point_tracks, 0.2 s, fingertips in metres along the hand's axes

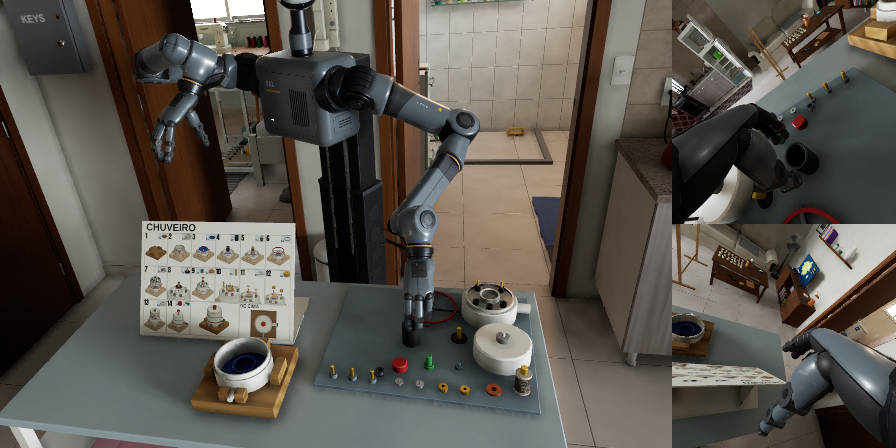R -372 -185 1289, 8 87 48, -66 41 -63, 96, tips 17 -13 122, 29 106 123, 6 107 125, -18 107 121. L 181 214 1222, 8 87 49, 10 -49 87, 54, tips 17 -12 124, 27 -81 125, 6 -82 124, -13 -41 66. Camera 1717, -8 -87 -48
0: (173.5, 100.8, 1.231)
1: (204.1, 141.2, 1.325)
2: (164.5, 156.2, 1.252)
3 thumb: (0.017, -0.013, 0.122)
4 index: (0.029, 0.106, 0.123)
5 middle: (0.006, 0.107, 0.125)
6 ring: (-0.018, 0.107, 0.121)
10: (411.7, 271.7, 1.164)
11: (411.7, 304.0, 1.254)
12: (412.6, 324.2, 1.190)
13 thumb: (0.017, -0.012, 0.124)
14 index: (0.027, -0.081, 0.125)
15 middle: (0.006, -0.082, 0.124)
16 ring: (-0.013, -0.041, 0.066)

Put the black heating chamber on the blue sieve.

0: (173.4, 100.8, 1.231)
1: (204.0, 141.3, 1.325)
2: (164.4, 156.2, 1.252)
10: (409.3, 276.8, 1.169)
11: (409.4, 308.5, 1.259)
12: (410.2, 328.9, 1.195)
14 index: (0.026, -0.081, 0.125)
15 middle: (0.006, -0.082, 0.125)
